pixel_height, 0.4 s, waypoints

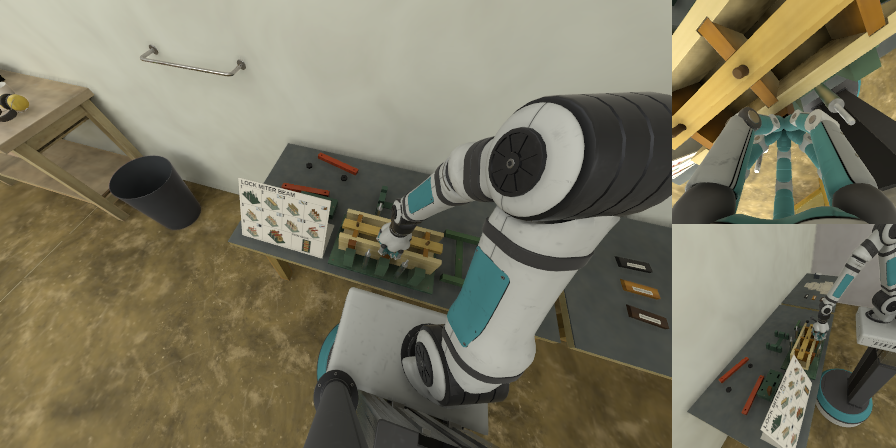R 192 754 336, 0 100 1, -32 1 -95, 6, tips 0 -11 143, 10 -3 144, 7 9 144, -6 9 144, -11 -3 144. Base. Camera 950, 0 86 51, 100 0 0

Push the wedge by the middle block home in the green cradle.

R387250182499500500494t500511494i483506489m489485488r511485488l517505489
